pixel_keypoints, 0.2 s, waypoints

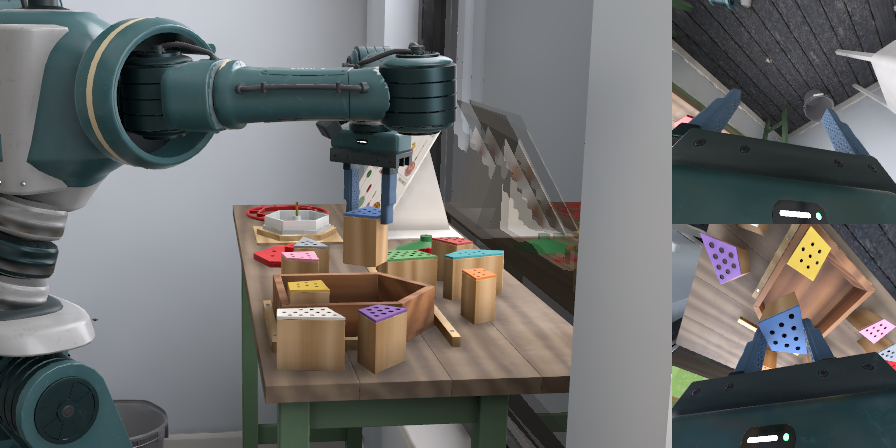R 49 -16 1483, -1 98 21, -83 -13 54, 48. L -541 -193 1912, -1 98 20, -71 -15 68, 110. Base. Camera 1305, 1 -98 -20

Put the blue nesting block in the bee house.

R499359509515481518481479500 L209249500 B500500500
